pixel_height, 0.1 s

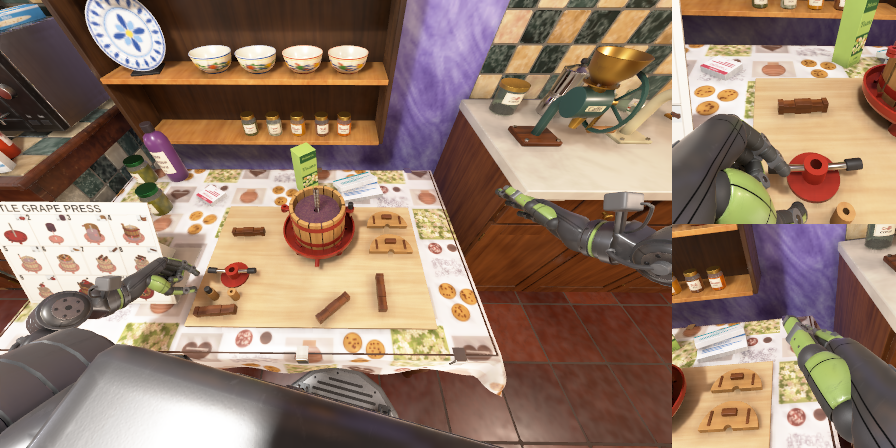R 331 389 300, -63 74 22, 32 -1 95, 28, tips 55 104 74, 26 141 100, 5 154 102, -18 145 97, -40 123 85. L -363 554 262, 61 78 13, 21 0 -98, 16, tips 15 -25 124, 15 -69 125, 7 -43 74, -10 -40 66, -21 -40 59. Base. Camera 674, 0 78 63, 100 0 0

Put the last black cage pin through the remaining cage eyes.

R494228286500500500500i500503496m500500500r500499501l500500500 L191284105501497499499t500501500i500500500m500501499r500500500l500500499
